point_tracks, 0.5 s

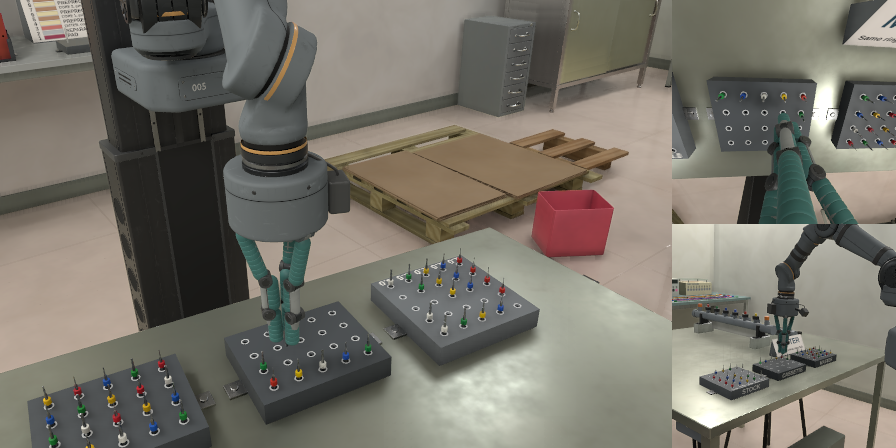R -56 118 663, 1 89 46, -29 45 -85, 6. Camera 484, -1 -89 -46
0: (278.9, 234.3, 0.607)
1: (288.9, 321.8, 0.674)
2: (280.6, 335.5, 0.652)

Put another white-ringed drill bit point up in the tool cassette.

0: (280.2, 252.6, 0.618)
1: (289.0, 338.4, 0.682)
2: (282.7, 349.3, 0.665)
